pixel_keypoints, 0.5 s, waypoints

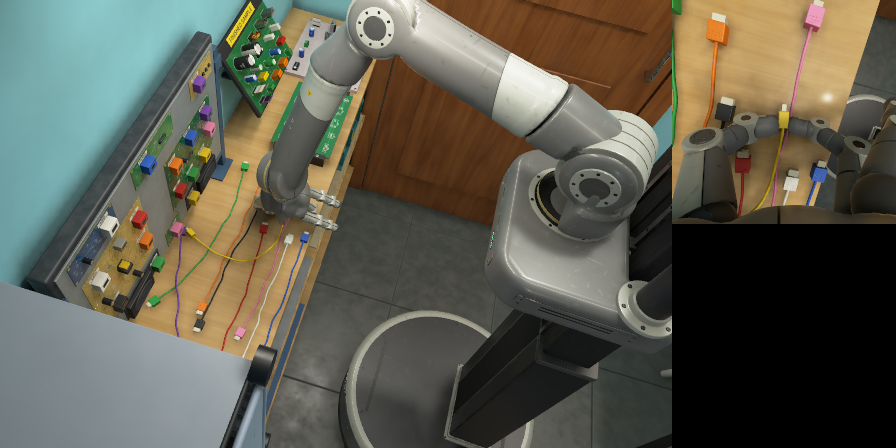R -121 -32 1382, -5 24 97, 99 11 2, 8, tips 0 -18 157, 30 120 161, 0 14 159, -30 121 161. Base. Camera 1946, 11 -55 -83

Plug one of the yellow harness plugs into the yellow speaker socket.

R444452498442473499451474498t500502499i500485510m500495499r500485510 B500500500
